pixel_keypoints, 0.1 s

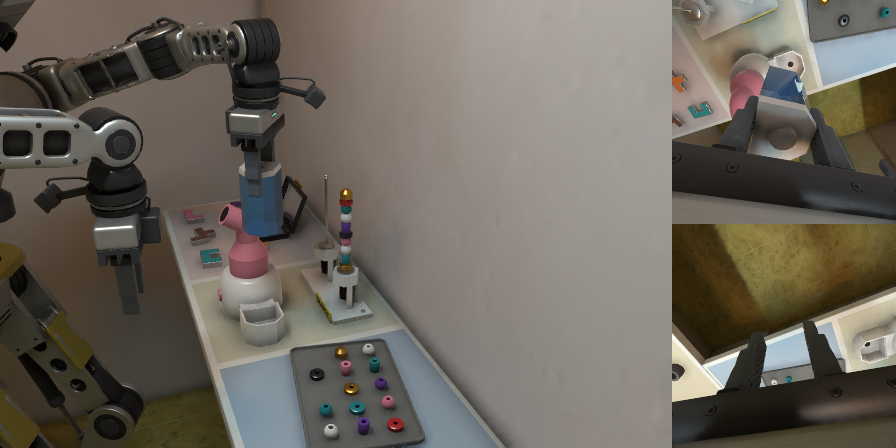R -259 90 823, 0 90 43, -17 -42 89, 40. L -114 -65 983, 0 90 44, -22 43 -88, 49. Camera 1438, 0 -90 -43

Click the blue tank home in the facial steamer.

R284476500295622500300586500 L420362508421485511426462503
